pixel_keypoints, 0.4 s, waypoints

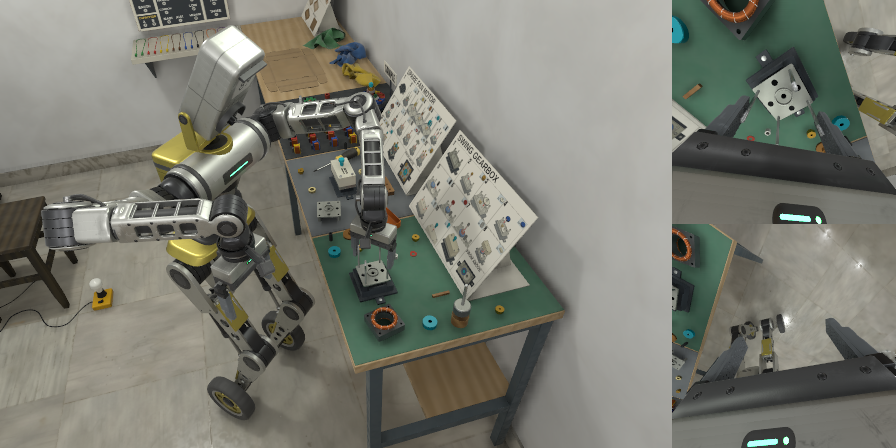R -178 141 995, 5 74 67, -50 60 -62, 110. L 99 90 1305, 4 73 68, -87 -31 39, 92. Base. Camera 1055, -5 -74 -67

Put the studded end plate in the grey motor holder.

R402539500 L536505506519543504552562507 B500500500
